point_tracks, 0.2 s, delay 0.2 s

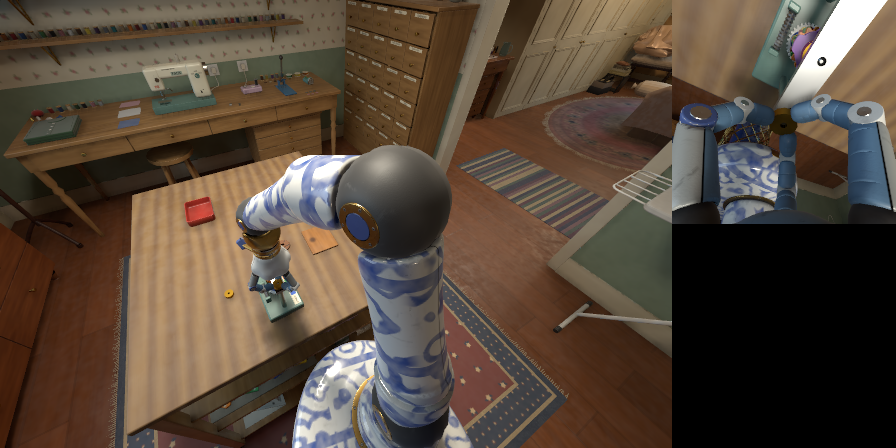R -150 159 661, 0 70 72, 88 -35 33, 21, tips 0 -19 132, 17 6 132, -14 13 132. Base. Camera 719, 0 -70 -72
0: (268.9, 256.5, 0.574)
1: (269.9, 287.7, 0.654)
2: (285.0, 280.9, 0.667)
3: (0.000, -0.019, 0.132)
4: (0.017, 0.006, 0.132)
5: (-0.014, 0.013, 0.132)
base: (0.000, 0.000, 0.000)

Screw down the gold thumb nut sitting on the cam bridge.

0: (269.0, 256.9, 0.574)
1: (269.5, 288.4, 0.652)
2: (285.6, 281.1, 0.667)
3: (0.000, -0.020, 0.132)
4: (0.019, 0.007, 0.132)
5: (-0.015, 0.014, 0.132)
